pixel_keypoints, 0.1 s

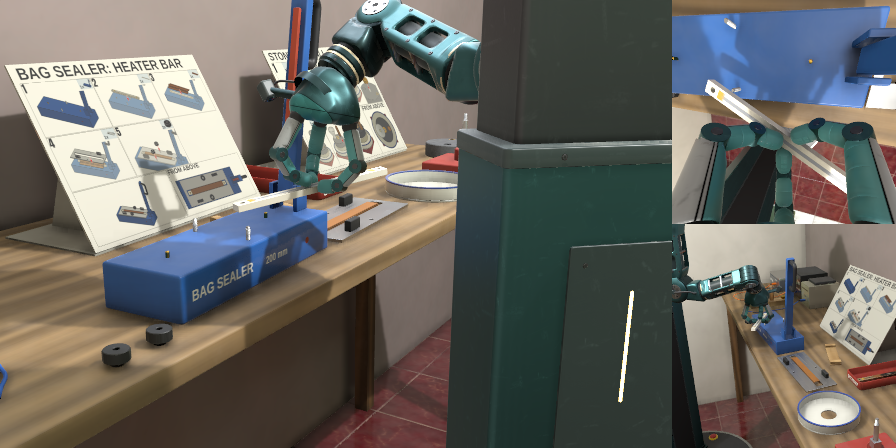R -34 -43 999, -18 97 14, 81 6 58, 14, tips 0 -10 131, 15 9 135, -16 9 136. Base. Camera 326, 0 -97 -26

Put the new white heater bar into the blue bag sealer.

R453318485433455483445456478t500500500i488493491m513493491 B500500500
